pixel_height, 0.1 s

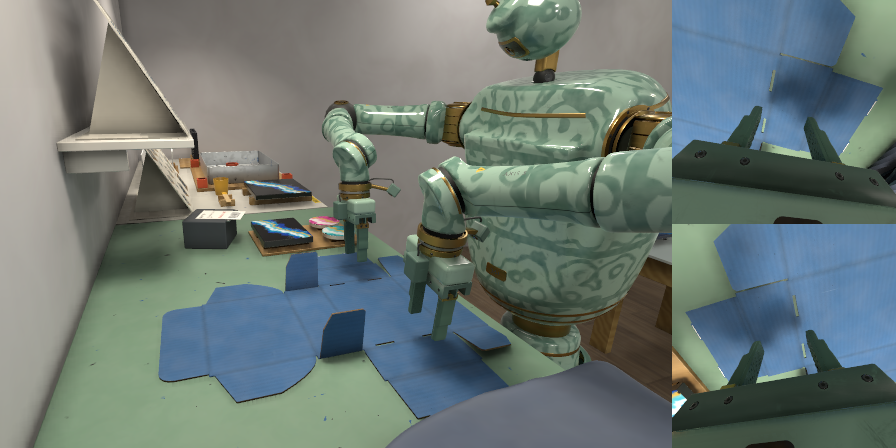R 49 333 856, 4 99 -10, 33 -10 -94, 60. L 147 333 578, -5 99 9, 34 10 -93, 60. Base. Camera 391, 1 30 95, 100 -2 0

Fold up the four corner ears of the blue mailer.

R372247057498500499500 L459319057502500500500 B500500500
